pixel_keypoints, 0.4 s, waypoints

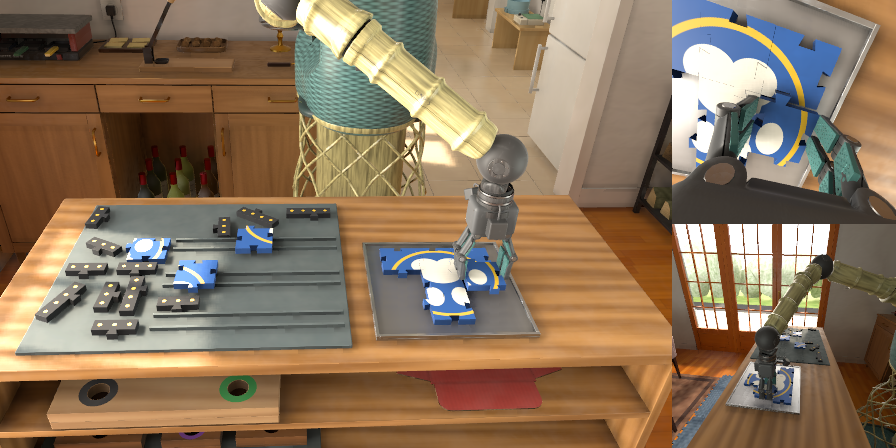R 283 82 1158, -2 85 53, 100 0 5, 72. Base. Camera 725, 2 -84 -53

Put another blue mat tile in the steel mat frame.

R653486502621565502665564502 B500500500
